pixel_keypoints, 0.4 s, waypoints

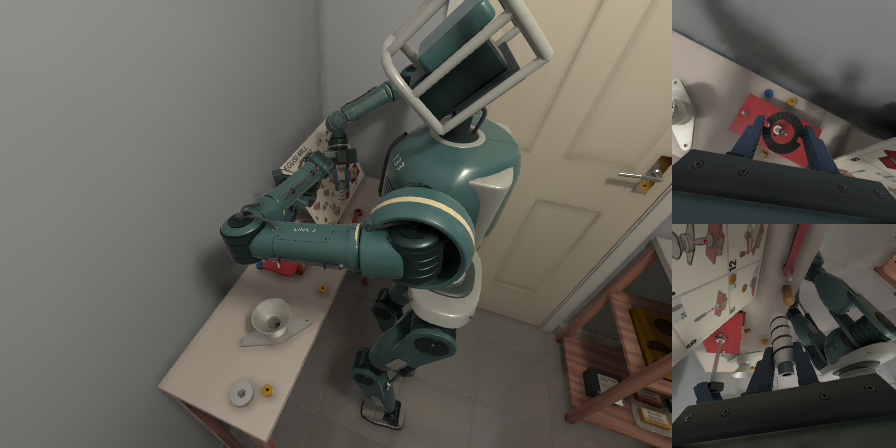R 21 -125 1042, 10 98 16, 99 -12 12, 26. L -149 -29 942, -50 59 64, 11 -69 72, 53. Base. Camera 839, 0 -72 -69

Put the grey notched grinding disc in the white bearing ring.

R502389499500443500511442499 L469475558455499549450520558 B500500500
